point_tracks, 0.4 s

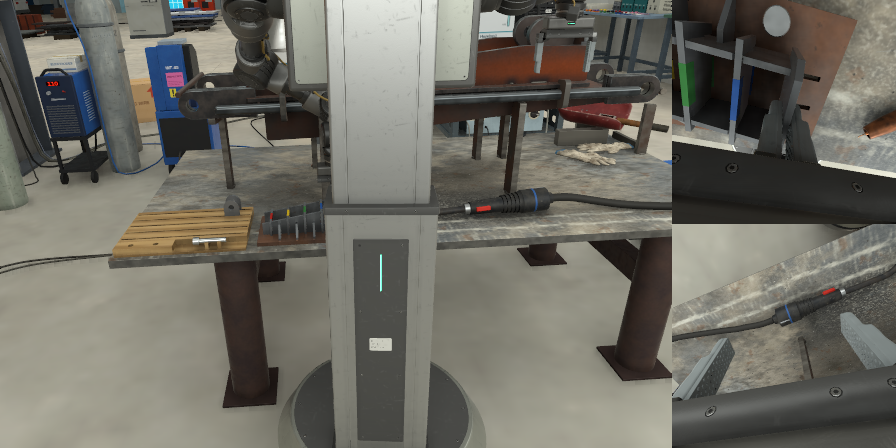R 576 -399 1317, 3 91 42, -100 0 8, 110. L 4 -65 1542, 3 90 43, 100 -5 3, 6. Base. Camera 678, -4 -91 -42
0: (568.1, 15.9, 1.267)
1: (587.2, 65.8, 1.312)
2: (534.6, 67.1, 1.323)
10: (334.9, 162.9, 1.491)
11: (340.5, 201.0, 1.542)
12: (331.9, 201.4, 1.542)
base: (0.000, 0.000, 0.000)

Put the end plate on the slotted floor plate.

0: (568.2, 15.9, 1.267)
1: (587.2, 65.8, 1.312)
2: (534.6, 67.1, 1.323)
10: (335.0, 163.6, 1.492)
11: (339.6, 201.7, 1.544)
12: (332.9, 202.0, 1.543)
